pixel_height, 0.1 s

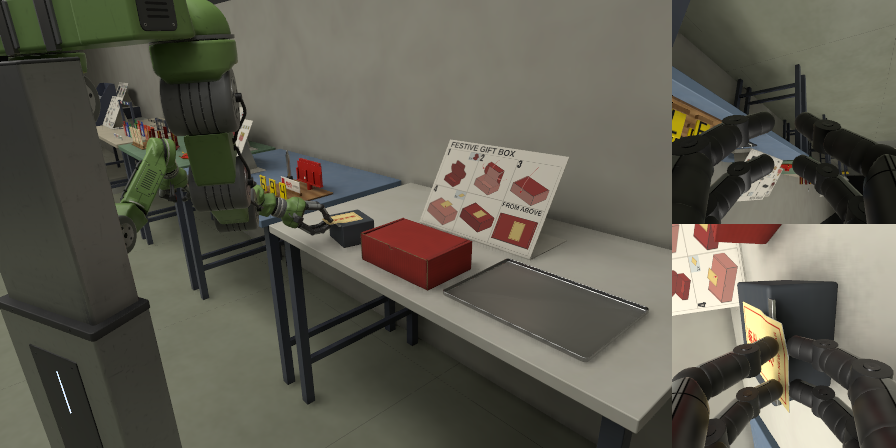R -67 520 1384, 82 45 34, -42 89 -17, 4, tips 18 -11 146, 18 10 146, -18 10 145, -18 -9 146. L -548 429 1484, -15 70 70, -98 1 -21, 14, tips 18 15 146, 18 -15 147, -18 -15 146, -18 15 147. Base. Camera 598, -2 36 93, 100 7 0

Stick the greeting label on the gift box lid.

R325220078500500500496t500504501i500497501m500504502r500496501 L178193169500500500499t500500500i500501500m500501500r500500500 B500500500
